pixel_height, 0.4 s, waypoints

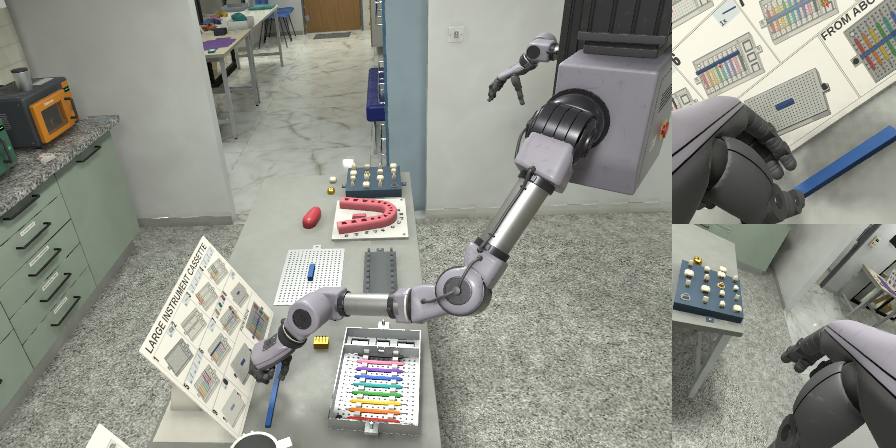R 571 614 1880, 0 100 0, -78 0 62, 96, tips 15 -12 123, 26 105 124, 5 106 125, -16 106 122, -40 102 103. L -214 904 883, 0 100 0, 100 0 -5, 19, tips 15 -30 124, 22 -64 125, 5 -64 125, -11 -40 66, -27 -37 59. Base. Camera 946, -4 50 87, 100 8 0

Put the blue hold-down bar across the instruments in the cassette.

R505099332t500500500i500500500 L275382017500500500501t500500500i500500500m500501500r500500500l500500500 B500500500
